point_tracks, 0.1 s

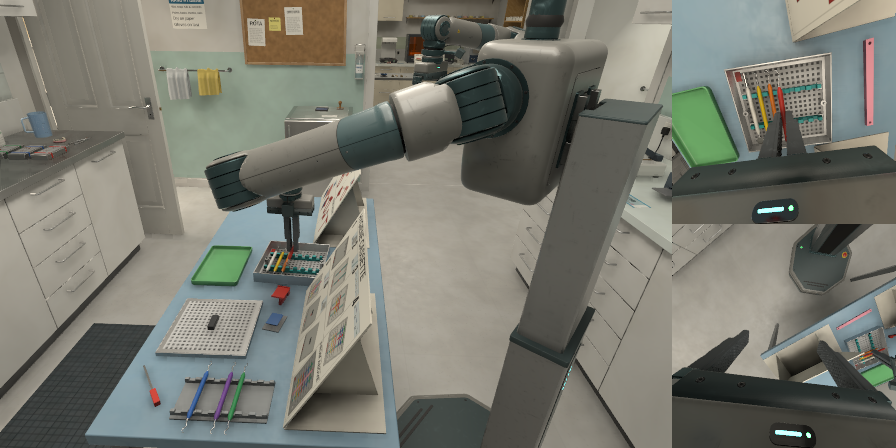R 294 -351 1286, -1 89 46, -67 33 -66, 128. L -130 69 1185, -1 89 46, 99 6 -10, 8. Base. Camera 682, 1 -89 -46
0: (429.2, 76.7, 1.231)
1: (436.2, 112.2, 1.335)
2: (412.7, 119.2, 1.237)
10: (290.2, 209.9, 1.130)
11: (296.4, 246.2, 1.184)
12: (287.3, 245.5, 1.187)
base: (0.000, 0.000, 0.000)

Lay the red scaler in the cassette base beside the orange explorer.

0: (429.3, 76.7, 1.230)
1: (436.2, 112.2, 1.334)
2: (412.7, 119.2, 1.236)
10: (291.3, 215.8, 1.143)
11: (296.0, 251.2, 1.198)
12: (289.6, 250.7, 1.200)
base: (0.000, 0.000, -0.001)
